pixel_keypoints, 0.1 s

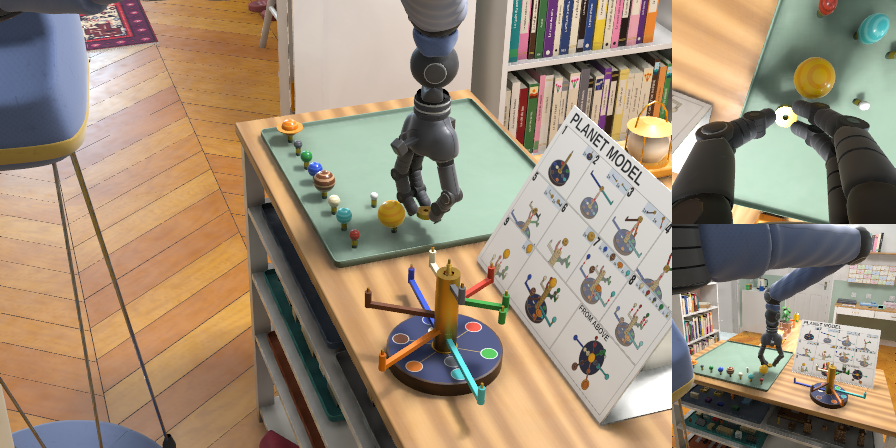R 155 -31 1910, 0 84 54, -63 -42 66, 19, tips 0 -22 176, 15 20 178, -15 20 178. Base. Camera 1047, -1 -85 -53

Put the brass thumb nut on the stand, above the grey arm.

R593368495595466498584457493t500509497i500494498m500494498 B500500500
